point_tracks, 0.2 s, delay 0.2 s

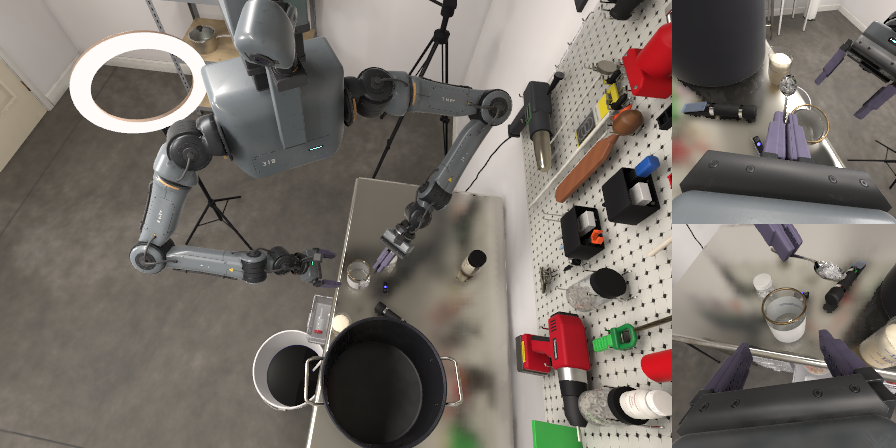R -8 152 1229, 76 21 61, 15 86 -48, 94. L 139 138 1189, -53 80 29, -72 -60 34, 6. Base. Camera 1251, -1 -48 -87
0: (303.1, 263.8, 1.155)
1: (330.1, 253.4, 1.256)
2: (335.3, 285.1, 1.201)
10: (400.0, 236.6, 1.155)
11: (375.1, 263.4, 1.194)
12: (381.4, 268.7, 1.185)
base: (0.000, 0.000, 0.000)

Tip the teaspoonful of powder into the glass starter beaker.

0: (301.0, 260.6, 1.141)
1: (328.4, 250.3, 1.242)
2: (333.6, 282.2, 1.187)
10: (380.0, 248.1, 1.137)
11: (359.6, 278.8, 1.170)
12: (364.9, 282.2, 1.164)
